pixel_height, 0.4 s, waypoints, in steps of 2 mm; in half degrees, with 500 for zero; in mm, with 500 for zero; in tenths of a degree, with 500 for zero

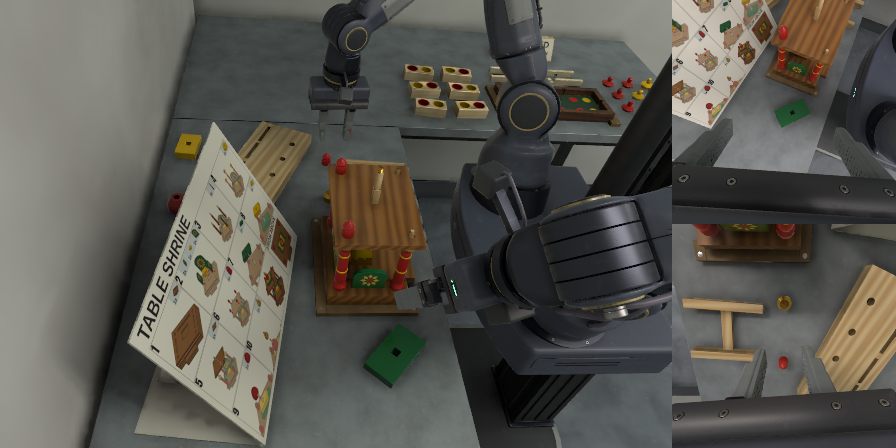R 58 635 869, 0 100 0, -99 0 -17, 38. L 176 462 359, -20 85 49, 93 0 37, 110. Base. Camera 1587, 7 72 69, 100 -10 0

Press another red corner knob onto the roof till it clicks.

R328137437500512500500 L449285562 B500500500
